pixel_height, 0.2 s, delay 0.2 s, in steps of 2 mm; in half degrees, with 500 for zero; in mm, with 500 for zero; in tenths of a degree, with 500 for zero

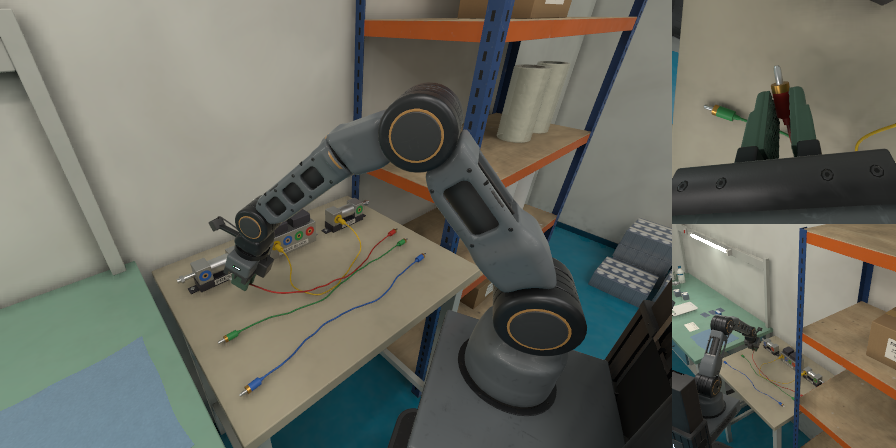R -209 497 563, -35 93 14, 36 -1 93, 13. Base. Camera 1383, 0 53 85, 100 1 0

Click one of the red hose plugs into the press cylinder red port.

R248267440501535500487 B500500500
